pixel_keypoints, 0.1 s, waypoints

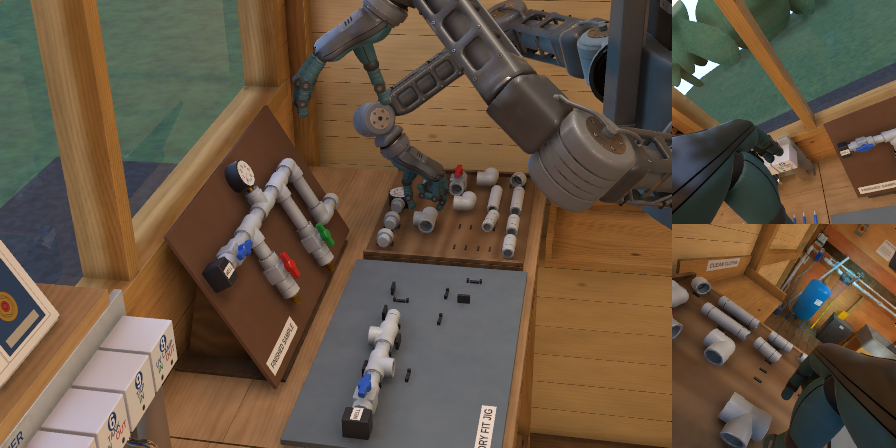R 191 -42 2223, 4 88 47, 97 7 -23, 27, tips 15 17 124, 15 76 125, 7 43 74, -10 40 66. L 11 -176 1494, 5 88 47, 99 -9 6, 96, tips 15 12 123, 21 -106 124, 4 -106 125, -13 -107 122. Base. Camera 1107, -5 -88 -47

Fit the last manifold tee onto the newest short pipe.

R588400503575476503600478502t500500500i501501500m500500500r500500499 L503194500 B500500500
